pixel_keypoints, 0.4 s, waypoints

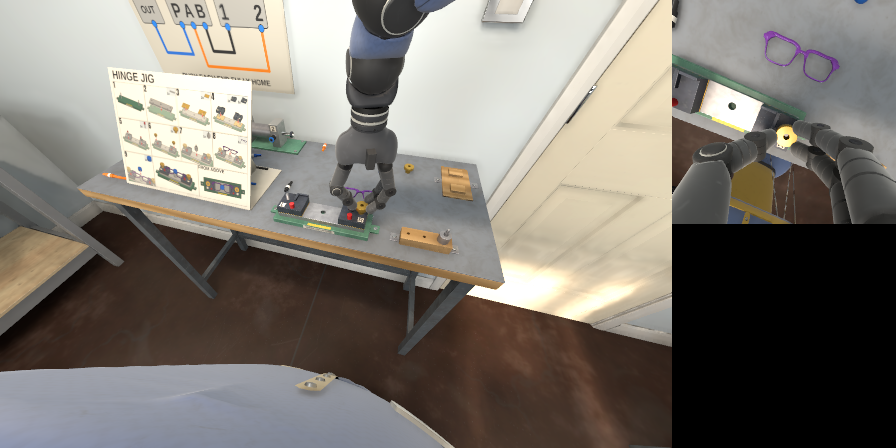R 57 -50 506, 2 65 76, 100 -8 4, 17, tips 0 -20 176, 15 20 178, -15 19 178. Base. Camera 427, 0 -66 -75

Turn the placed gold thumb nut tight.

R527395505520461514528468492t500511496i500491497m500490496 B500500500
